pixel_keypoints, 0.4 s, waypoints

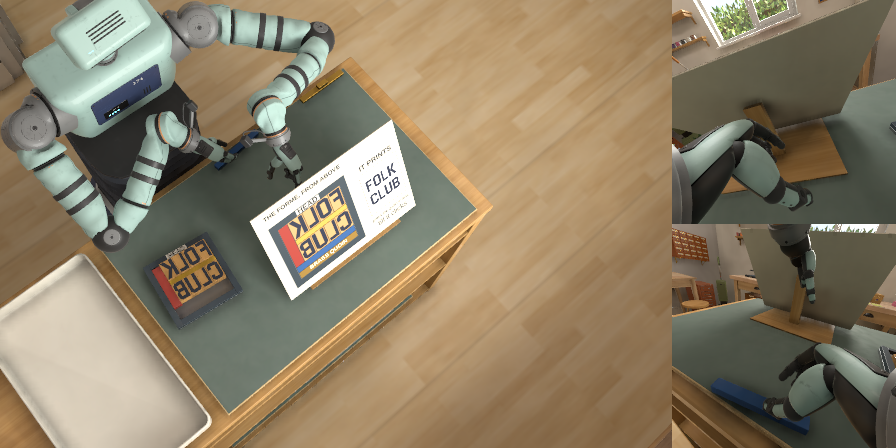R -281 -195 1911, 37 -11 92, 70 68 -20, 17, tips 13 19 105, 13 60 105, 5 36 63. L -131 -101 1796, -27 64 72, -86 -49 12, 41, tips 12 -3 104, 12 -77 105, 5 -36 62. Base. Camera 1814, 6 -34 -94

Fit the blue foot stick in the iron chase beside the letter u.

R369388501387378502399395501t500500500i501500500m500500500 L457386500435428500458448500t500500500i500500500m500500499 B500500500
